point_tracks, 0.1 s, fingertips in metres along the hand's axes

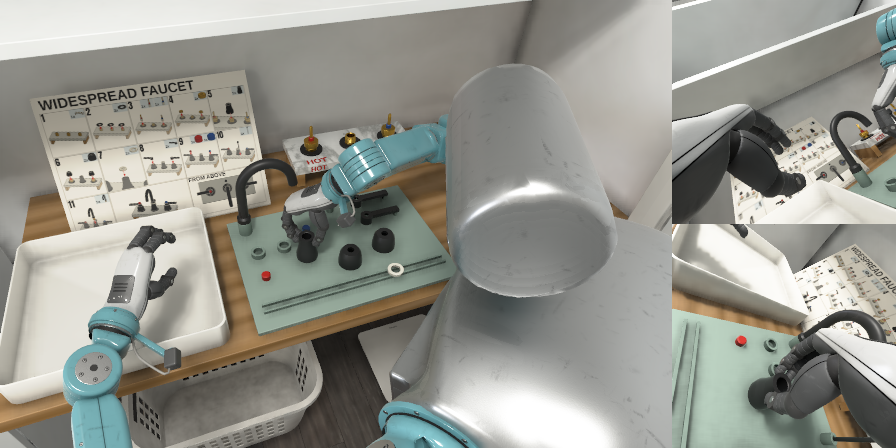R -60 27 901, -2 72 69, -93 -26 25, 25, tips 15 26 124, 21 65 125, 4 66 125. L -275 54 751, 15 -20 97, 7 98 20, 40, tips 15 -19 124, 21 -75 125, 4 -74 125. Base. Camera 709, 2 -73 -69
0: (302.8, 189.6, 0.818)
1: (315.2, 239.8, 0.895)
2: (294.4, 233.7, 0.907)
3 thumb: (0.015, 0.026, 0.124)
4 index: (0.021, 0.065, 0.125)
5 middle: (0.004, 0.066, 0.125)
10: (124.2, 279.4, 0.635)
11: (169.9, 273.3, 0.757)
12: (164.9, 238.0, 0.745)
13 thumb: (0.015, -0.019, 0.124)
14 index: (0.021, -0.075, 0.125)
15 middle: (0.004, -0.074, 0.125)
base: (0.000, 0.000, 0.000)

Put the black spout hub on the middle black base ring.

0: (310.4, 171.8, 0.806)
1: (318.7, 223.2, 0.885)
2: (304.6, 219.3, 0.892)
3 thumb: (0.017, 0.050, 0.116)
4 index: (0.020, 0.051, 0.120)
5 middle: (0.004, 0.056, 0.122)
10: (124.4, 279.4, 0.635)
11: (170.1, 273.4, 0.757)
12: (165.0, 237.9, 0.745)
13 thumb: (0.014, -0.019, 0.124)
15 middle: (0.004, -0.075, 0.125)
